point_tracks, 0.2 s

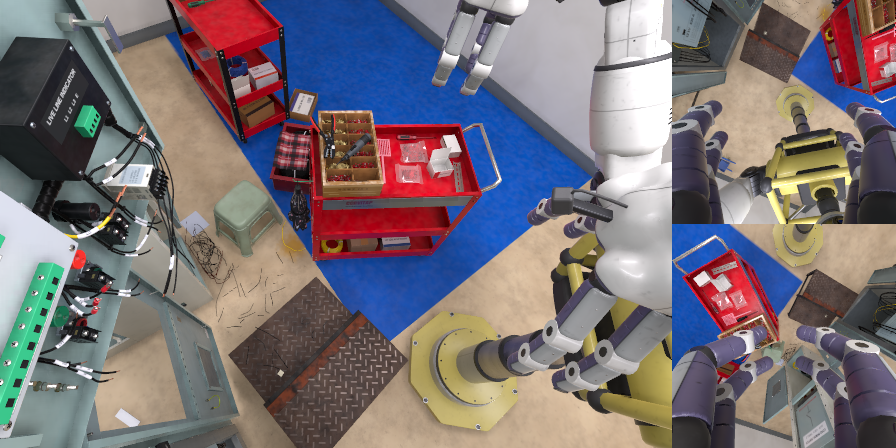R 247 -313 706, -10 49 87, -32 81 -49, 47, tips 29 -40 234, 29 33 233, -29 33 233, -29 -32 233. L 308 92 491, -7 45 89, 36 -82 44, 202, tips 29 117 235, 29 -117 235, -29 -117 235, -29 117 235. Camera 1960, 7 -45 -89
0: (483.3, 10.3, 0.602)
1: (458.0, 60.7, 0.723)
2: (453.0, 80.2, 0.689)
3: (0.029, -0.040, 0.234)
4: (0.029, 0.033, 0.233)
5: (-0.029, 0.033, 0.233)
6: (-0.029, -0.032, 0.233)
10: (618.3, 257.2, 0.385)
11: (556.7, 223.9, 0.541)
12: (544.2, 366.0, 0.442)
13: (0.029, 0.117, 0.235)
14: (0.029, -0.117, 0.235)
15: (-0.029, -0.117, 0.235)
16: (-0.029, 0.117, 0.235)

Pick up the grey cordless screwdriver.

0: (485.5, 5.1, 0.605)
1: (459.2, 56.8, 0.725)
2: (454.3, 75.9, 0.690)
3: (0.029, -0.038, 0.234)
4: (0.029, 0.038, 0.234)
5: (-0.029, 0.038, 0.234)
6: (-0.029, -0.037, 0.234)
10: (618.1, 257.1, 0.385)
11: (556.5, 223.9, 0.541)
12: (544.0, 365.9, 0.442)
